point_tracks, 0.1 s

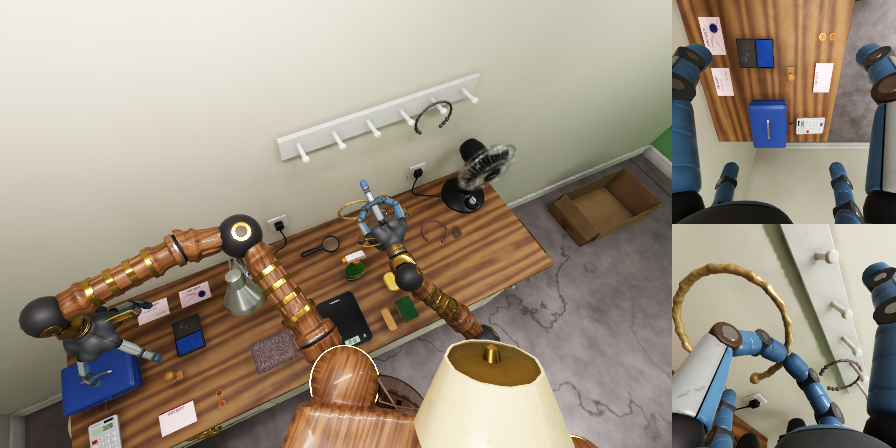R 120 -76 1143, -33 -82 46, 89 -43 -13, 1, tips 0 -10 163, 116 0 177, 2 11 162, -115 0 177. L -584 324 948, 1 48 88, 93 31 -18, 195, tips 0 110 179, 110 0 179, 0 -110 179, -110 0 179. Camera 2357, -1 -48 -88
0: (385.9, 230.4, 1.087)
1: (368.6, 201.5, 1.144)
2: (374.2, 198.7, 1.141)
3: (0.000, -0.010, 0.163)
4: (0.116, 0.000, 0.177)
5: (0.002, 0.011, 0.162)
6: (-0.115, 0.000, 0.177)
10: (94.6, 332.3, 0.843)
11: (154.6, 356.5, 0.928)
12: (90.1, 326.9, 0.968)
13: (0.000, 0.110, 0.179)
14: (0.110, 0.000, 0.179)
15: (0.000, -0.110, 0.179)
16: (-0.110, 0.000, 0.179)

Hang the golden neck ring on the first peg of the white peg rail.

0: (373.4, 222.7, 1.067)
1: (355.3, 193.8, 1.121)
2: (360.9, 191.4, 1.122)
3: (0.000, -0.002, 0.157)
5: (-0.001, 0.000, 0.155)
10: (94.4, 332.5, 0.843)
11: (154.5, 356.6, 0.928)
12: (90.0, 327.0, 0.968)
